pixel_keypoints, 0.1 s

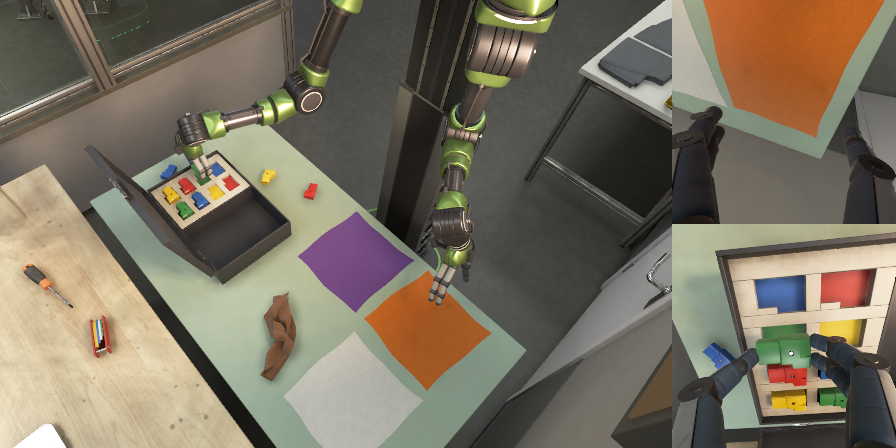R -449 -181 1446, -3 55 83, 68 62 -39, 52, tips 0 -35 145, 12 35 147, -12 35 146. L 318 174 1222, -4 88 47, 73 -30 62, 126, tips 0 75 145, 12 -74 147, -12 -74 147. Base. Camera 2084, 3 -55 -83

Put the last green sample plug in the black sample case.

R355382510359414507369428511t500511498i500491498m500491498 B500500500
